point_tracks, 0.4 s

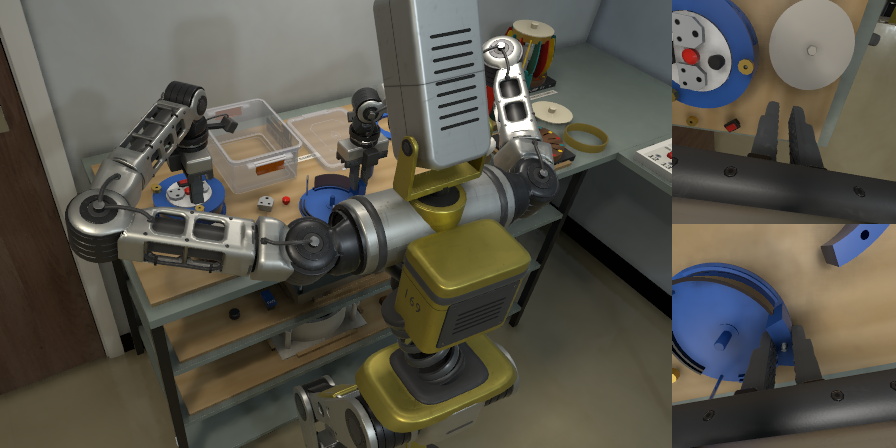R 55 -98 1351, -6 74 67, 86 -29 41, 17. L -276 -58 1123, -7 74 67, 45 62 -64, 12. Base. Camera 1705, 7 -74 -66
0: (362.7, 139.4, 1.272)
1: (351.3, 183.9, 1.344)
2: (364.4, 179.8, 1.359)
10: (189.3, 142.9, 1.043)
11: (197.9, 198.3, 1.112)
12: (193.1, 188.9, 1.133)
base: (0.000, 0.000, 0.000)

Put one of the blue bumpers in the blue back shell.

0: (362.2, 143.2, 1.278)
1: (353.8, 186.3, 1.354)
2: (361.1, 184.0, 1.362)
